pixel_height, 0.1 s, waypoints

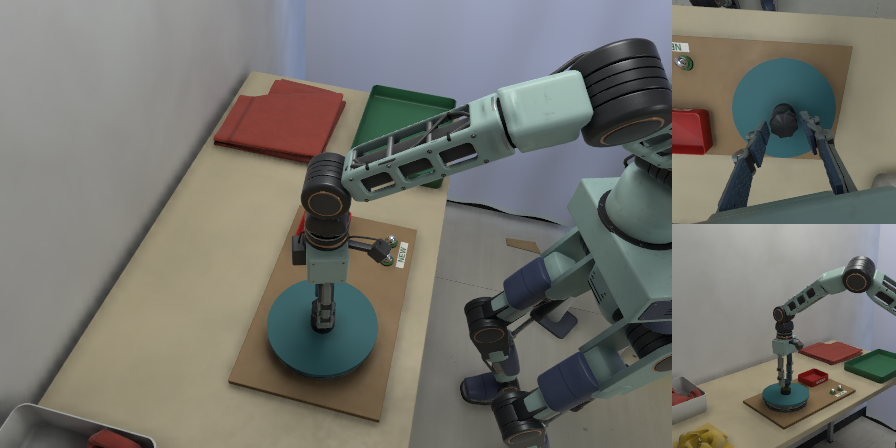R 16 777 505, 1 100 0, 8 0 -100, 51. Base. Camera 900, 4 75 66, 100 -5 0

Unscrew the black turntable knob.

R323302124500499500477 B501500500
